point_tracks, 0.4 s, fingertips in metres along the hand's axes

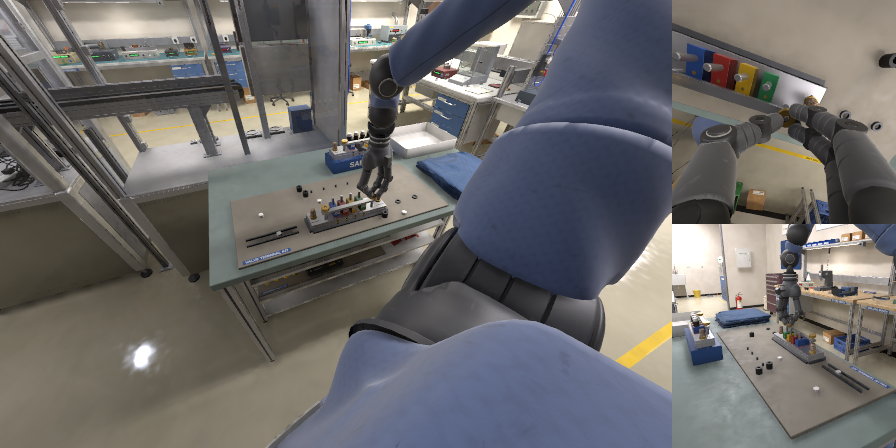R 128 -111 801, 1 72 70, 79 -43 44, 6, tips 0 -13 173, 15 15 176, -15 17 177. Base. Head -48 44. Camera 586, 0 -72 -70
0: (375.8, 160.1, 0.718)
1: (369.1, 192.6, 0.796)
2: (374.5, 189.9, 0.807)
3 thumb: (0.000, -0.013, 0.173)
4 index: (0.015, 0.015, 0.176)
5 middle: (-0.015, 0.017, 0.177)
base: (0.000, 0.000, 0.000)
head: (-0.839, 0.766)

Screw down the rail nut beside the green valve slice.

0: (375.5, 160.4, 0.721)
1: (367.4, 191.2, 0.805)
2: (375.7, 191.5, 0.804)
3 thumb: (0.000, -0.016, 0.175)
4 index: (0.015, 0.016, 0.177)
5 middle: (-0.015, 0.015, 0.177)
head: (-0.838, 0.766)
